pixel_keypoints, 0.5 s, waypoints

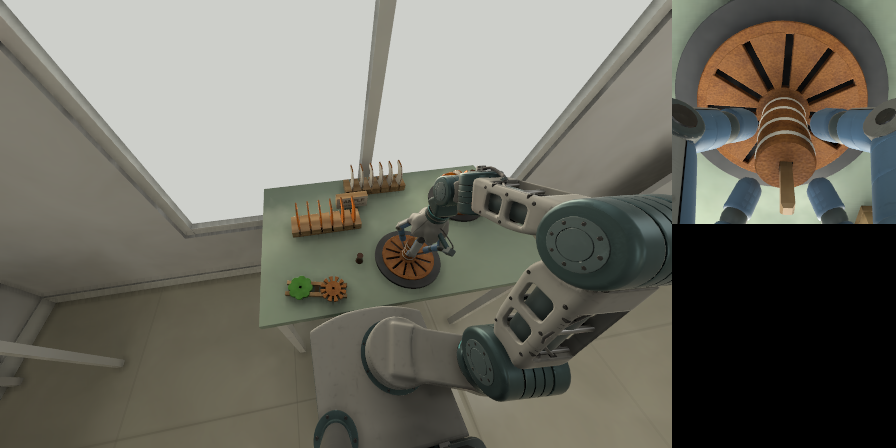R 257 62 730, -5 53 85, -86 -46 24, 59, tips 0 -39 158, 39 0 158, 0 39 158, -39 0 158. Base. Camera 724, 0 -60 -80

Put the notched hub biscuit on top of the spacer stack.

R587485407586529416558508423t500495500i505500500m500505500r495500500 B500500500
